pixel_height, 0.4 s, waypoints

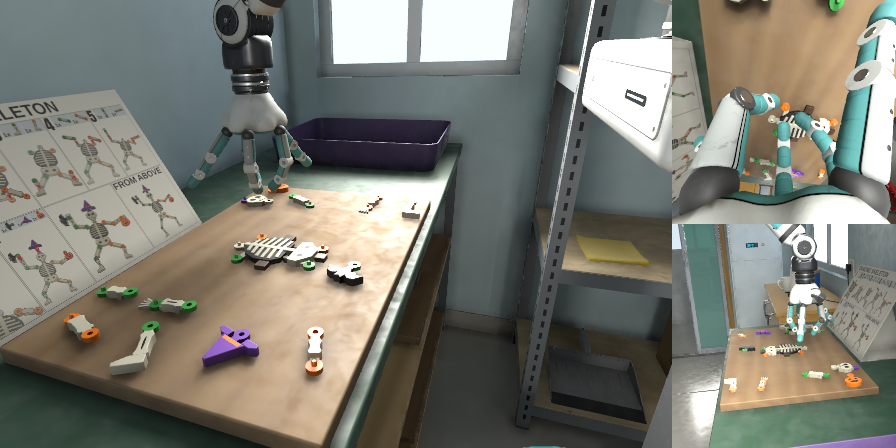R -138 211 691, 0 100 0, 52 0 -85, 28, tips 0 -22 147, 109 -35 133, 13 18 147, -13 18 147, -109 -35 133. Base. Camera 325, -1 39 92, 100 4 0

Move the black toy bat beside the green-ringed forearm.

R262192092500500500501t500500500i504499496m500500500r500500500l496499496 B500500500
